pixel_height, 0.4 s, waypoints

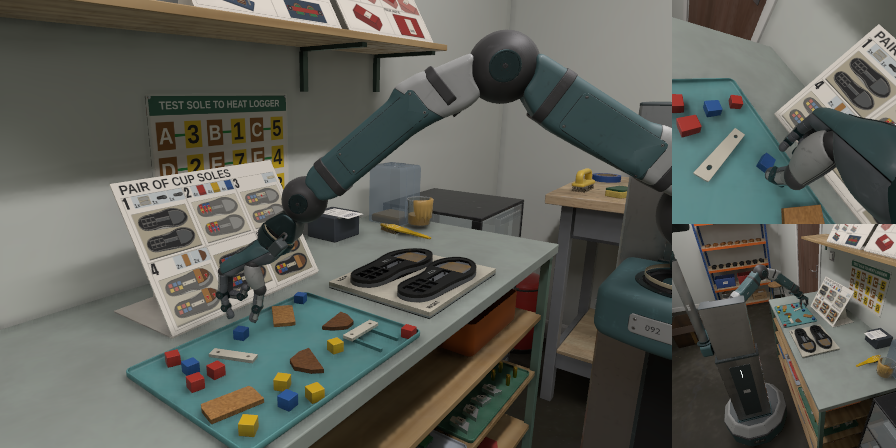R -168 373 808, -2 100 -6, -94 0 33, 18, tips 15 24 125, 15 69 125, 6 44 75. Base. Camera 422, 0 25 97, 100 0 0

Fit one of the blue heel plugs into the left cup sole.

R240319038500500501500t500500500i500500500m500499499 B500500500
